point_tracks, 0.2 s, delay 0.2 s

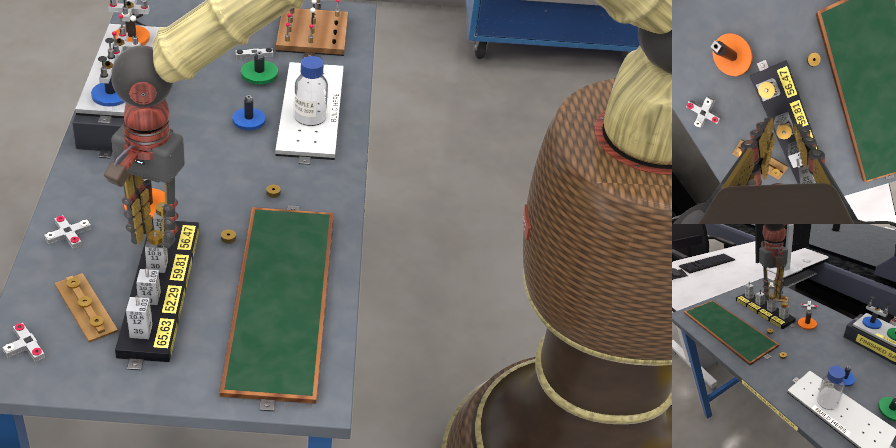R -273 9 1687, -5 74 67, 92 29 -26, 33. Camera 1231, 4 -75 -66
0: (148.8, 166.8, 1.607)
1: (138.3, 223.7, 1.694)
2: (169.4, 233.9, 1.680)

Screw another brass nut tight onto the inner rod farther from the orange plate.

0: (161.5, 145.5, 1.606)
1: (149.3, 204.6, 1.690)
2: (182.3, 212.3, 1.681)
